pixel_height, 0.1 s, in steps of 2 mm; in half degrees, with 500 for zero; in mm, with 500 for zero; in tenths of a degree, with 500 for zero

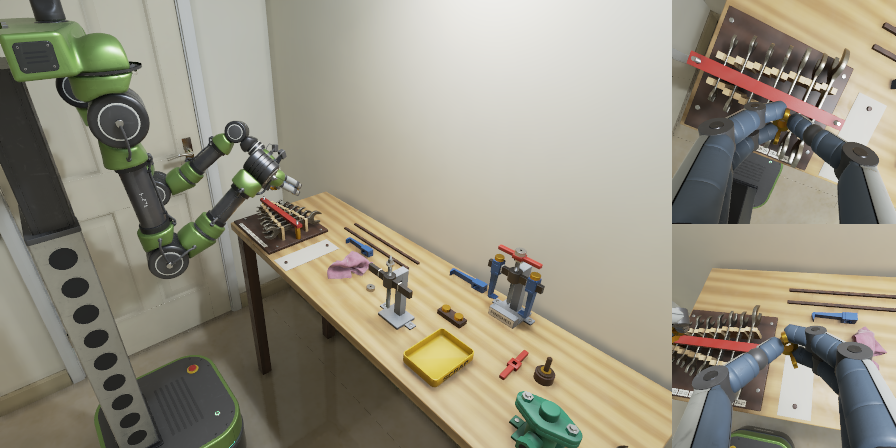R -148 567 1225, 51 64 57, 75 0 -66, 3, tips 0 -9 144, 12 8 146, -12 14 146. L -233 632 1392, 22 94 26, 83 -4 -56, 3, tips 0 11 144, 12 -6 145, -12 -11 146. Base. Camera 1679, -1 50 87, 100 2 0

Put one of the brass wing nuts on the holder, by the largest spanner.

R292187556500500500497t500524487i500478488m500471483 L287196510482477517497t500473485i500521488m500530482 B500500500
